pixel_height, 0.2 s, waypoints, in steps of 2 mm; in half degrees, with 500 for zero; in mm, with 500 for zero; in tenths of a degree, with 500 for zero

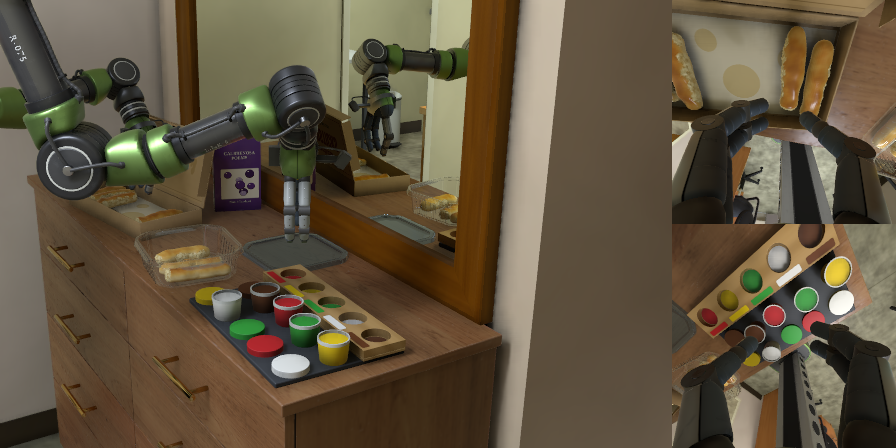R -54 490 1358, 0 100 0, 3 0 -100, 58, tips 0 -38 145, 12 37 146, -12 37 146. L -420 587 1875, 0 100 0, 67 0 -74, 34, tips 0 26 145, 12 -25 147, -12 -25 147. Base. Camera 1588, 1 34 94, 100 -2 0

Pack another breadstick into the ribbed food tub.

R296224549500500500501t500500500i500500500m500500500 L143187496498500499512t500508500i500492500m500491500 B500500500
